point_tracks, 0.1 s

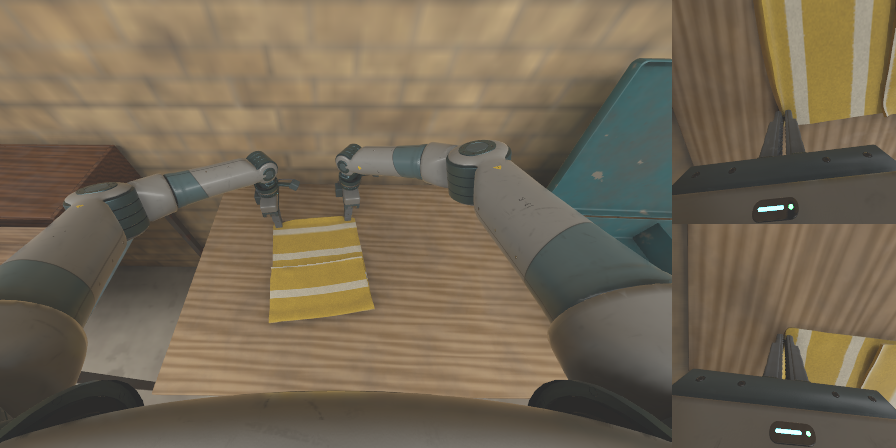R 42 -29 927, 0 58 81, 11 81 -58, 6. L -204 -5 908, 0 58 81, 11 81 -58, 6. Base. Head 0 54. Camera 749, 0 -59 -81
0: (348.0, 192.4, 0.829)
1: (346.0, 212.2, 0.934)
2: (347.0, 217.7, 0.919)
10: (270.8, 199.6, 0.811)
11: (277.7, 224.7, 0.901)
12: (277.8, 218.8, 0.916)
base: (0.000, 0.000, 0.000)
head: (0.000, 0.941)

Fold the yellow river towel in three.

0: (348.3, 193.9, 0.830)
1: (346.4, 213.5, 0.935)
2: (347.4, 219.3, 0.919)
10: (270.6, 201.2, 0.811)
11: (277.5, 226.3, 0.901)
12: (277.6, 220.2, 0.916)
